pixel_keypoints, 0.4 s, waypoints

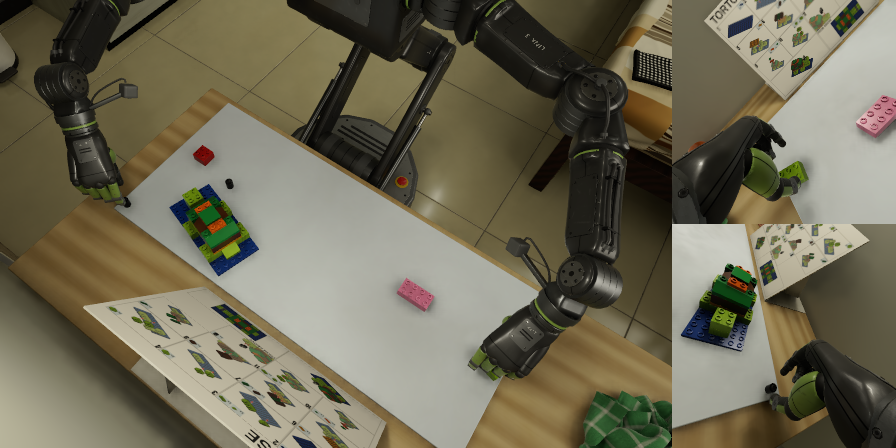R -433 -67 939, -3 46 89, 29 85 -44, 19, tips 15 23 124, 15 70 126, 6 44 74, -10 40 66, -22 39 59. L 260 219 806, -4 46 89, 75 -57 33, 32, tips 15 -14 124, 15 -79 126, 6 -44 74, -10 -40 66, -21 -39 60. Base. Camera 877, 3 -46 -89

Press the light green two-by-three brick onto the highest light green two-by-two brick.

R259396500283438499284459502t500500500i500500500m500500500r500500500l500500500 L691679503672690501654717503t500500500i500500500m500500500r500500500l500500500 B500500500
